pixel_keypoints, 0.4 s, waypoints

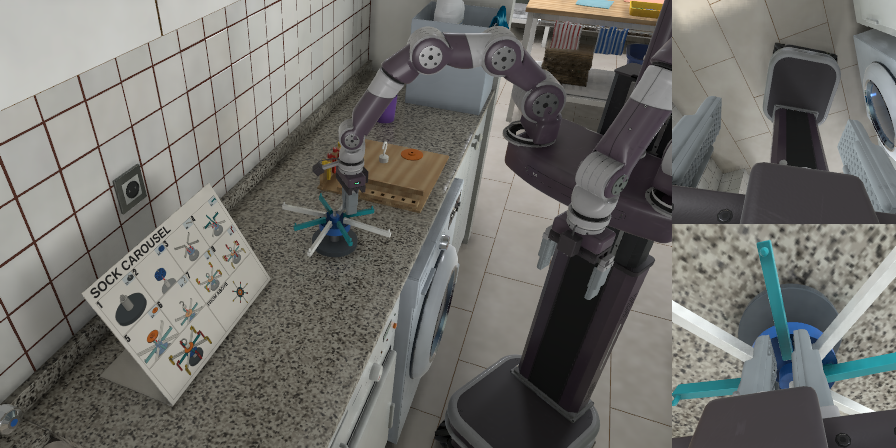R 38 -46 1503, -1 80 60, 36 56 -75, 17. L 440 99 1031, 0 80 59, -60 -48 64, 94. Base. Camera 971, 0 -80 -59

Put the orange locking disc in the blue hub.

R526385531522436529527445530 L746501500704553500756601500 B500500500
